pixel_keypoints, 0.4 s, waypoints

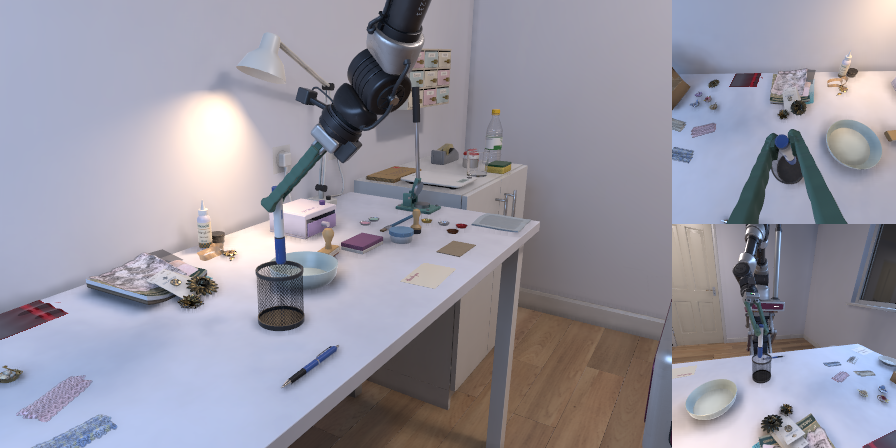R -101 -41 922, -63 64 44, 32 -29 90, 13. Camera 444, 0 -96 -29

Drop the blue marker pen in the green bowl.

R486370545445451554448438546
